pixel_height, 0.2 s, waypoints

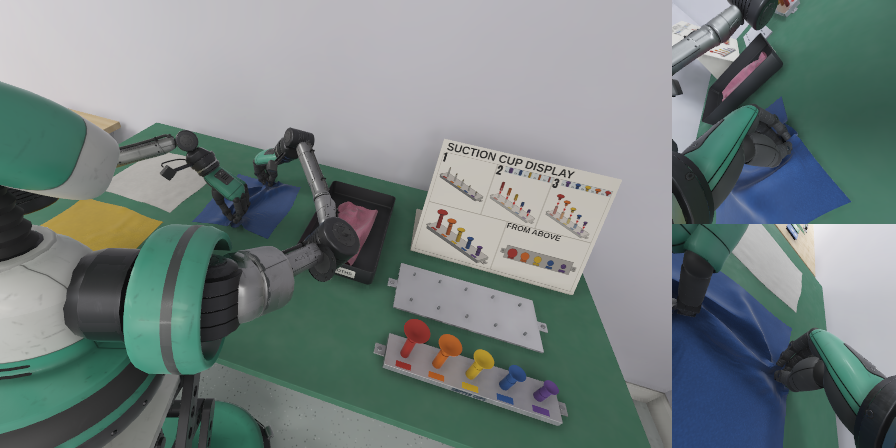R -146 603 841, 2 99 16, -90 -5 43, 0, tips 15 39 125, 20 56 124, 4 49 126, -13 48 121, -28 49 109. L -216 604 666, 1 100 1, -95 1 31, 0, tips 17 -46 122, 21 -62 124, 4 -50 125, -12 -53 121, -28 -56 109. Base. Camera 619, 8 67 74, 99 -11 0

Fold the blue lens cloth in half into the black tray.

R267181014500500500501t502520492i500495498m501493496r500499501l500500500 L231216013499500501500t500493497i500501500m500504499r500500500l500500500 B500500500
